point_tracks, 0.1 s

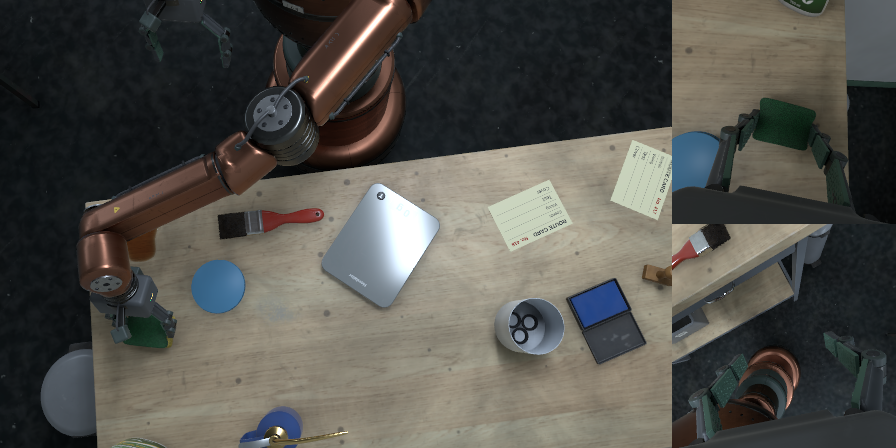R -290 -335 1124, -2 45 89, -99 -10 2, 126. L -377 205 1110, -3 53 85, -99 -10 3, 80. Camera 1159, -1 -18 -98
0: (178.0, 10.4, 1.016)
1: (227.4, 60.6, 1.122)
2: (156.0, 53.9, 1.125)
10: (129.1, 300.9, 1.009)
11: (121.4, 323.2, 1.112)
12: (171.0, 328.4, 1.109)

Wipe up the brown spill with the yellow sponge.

10: (122.2, 292.7, 0.989)
11: (115.5, 316.3, 1.092)
12: (165.1, 321.5, 1.089)
